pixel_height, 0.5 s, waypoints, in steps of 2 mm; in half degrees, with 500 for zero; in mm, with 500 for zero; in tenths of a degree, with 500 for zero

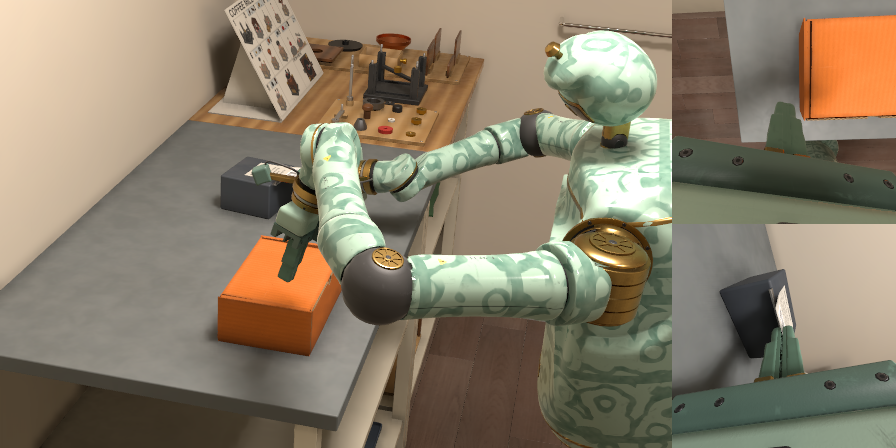R -18 833 2009, -91 18 38, -16 -98 6, 0. L -32 759 1451, -26 96 6, 47 7 88, 0. Base. Camera 1781, 2 42 91, 100 -5 0

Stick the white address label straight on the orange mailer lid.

R312169500500496499499 L287270511500500500500 B500500500
